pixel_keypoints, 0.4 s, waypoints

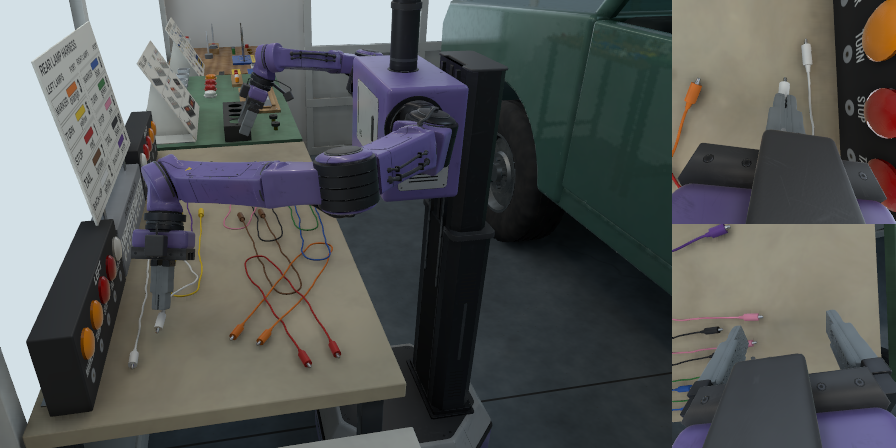R -269 -290 1654, -41 84 35, -18 -45 87, 94. L -298 134 961, -3 100 -5, -100 -3 6, 1. Base. Camera 626, 0 -89 -46

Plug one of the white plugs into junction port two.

R423295500 L345450571325541584331544578 B500500500
